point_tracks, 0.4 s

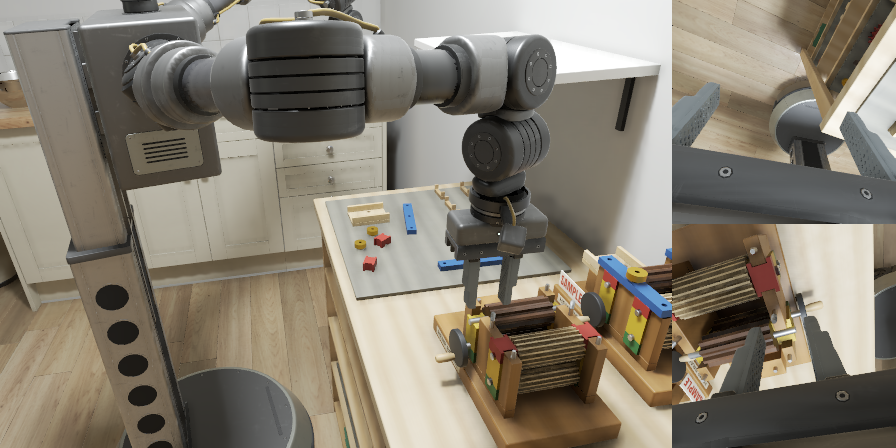R 200 94 665, 4 89 46, -99 9 -9, 37. L 36 -351 1443, 5 89 46, 32 42 -85, 110. Base. Camera 575, -5 -89 -46
0: (496.1, 213.1, 0.609)
1: (507.1, 292.0, 0.667)
2: (465.8, 296.6, 0.662)
10: (345.9, 57.4, 1.388)
11: (355.5, 105.8, 1.388)
12: (339.9, 96.0, 1.498)
base: (0.000, 0.000, 0.000)

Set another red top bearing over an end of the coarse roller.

0: (445.4, 192.7, 0.708)
1: (459.3, 264.1, 0.764)
2: (422.0, 265.4, 0.765)
10: (345.9, 57.4, 1.388)
11: (355.6, 105.9, 1.388)
12: (340.0, 96.1, 1.499)
